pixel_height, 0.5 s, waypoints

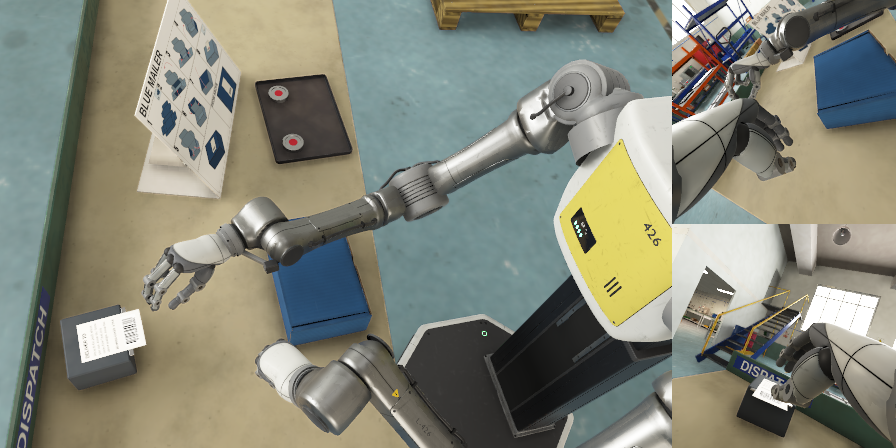R -199 992 443, -51 66 -55, -65 -72 -25, 28, tips 15 29 134, 26 73 135, 7 73 136, -11 44 72. L 26 1001 314, 0 100 0, 68 0 -74, 18, tips 16 -34 134, 25 -67 135, 7 -68 135, -11 -43 72. Base. Camera 1141, 10 84 54, 99 -11 0

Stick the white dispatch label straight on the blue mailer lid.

R156316090500500500499t500500500i500500500m500500500r500500501 L284377140501500500501t500500500i500500500m500501500r500500500 B500500500
